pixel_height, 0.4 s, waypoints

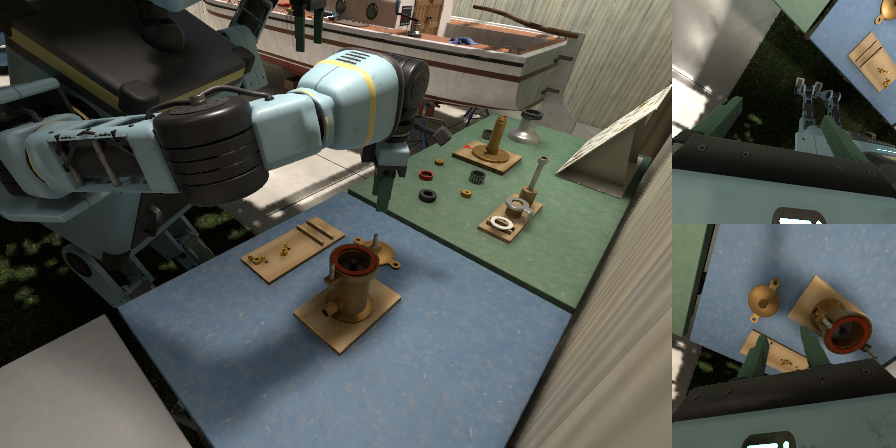R 102 350 559, -1 100 0, 4 0 -100, 44. L -57 169 981, 0 100 0, -30 0 -95, 110. Base. Camera 536, 3 60 80, 100 -5 0

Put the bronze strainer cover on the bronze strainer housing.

R380217104500485499500 L308041367 B500500500
